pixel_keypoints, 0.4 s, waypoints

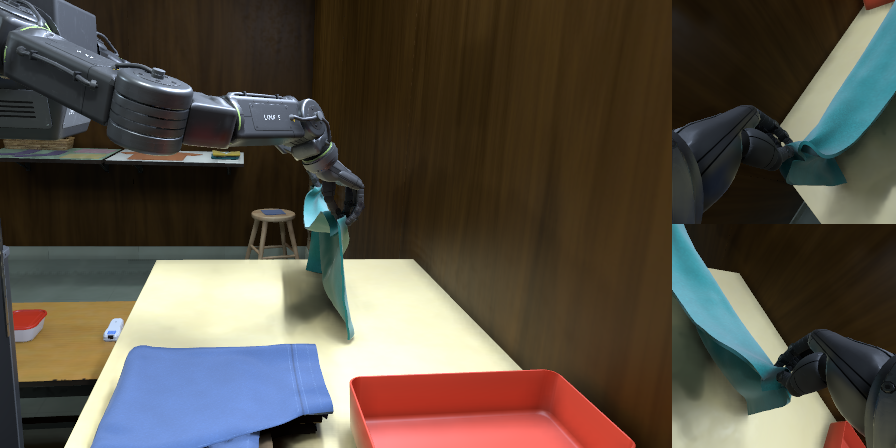R 7 -9 1062, -4 97 23, 85 -8 52, 0, tips 11 40 101, 19 50 105, 4 51 106, -11 44 102, -23 45 92. L -42 -93 1408, -4 97 23, -98 -8 17, 0, tips 14 -39 102, 18 -51 106, 2 -47 104, -10 -43 102, -23 -45 92. Base. Camera 454, 4 -97 -23

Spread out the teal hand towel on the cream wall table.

R506391495499488496508487494t507528481i497478490m500487494r500499500l500500500 L482365503475438503484439504t504469479i499525489m502508496r500500500l500500500
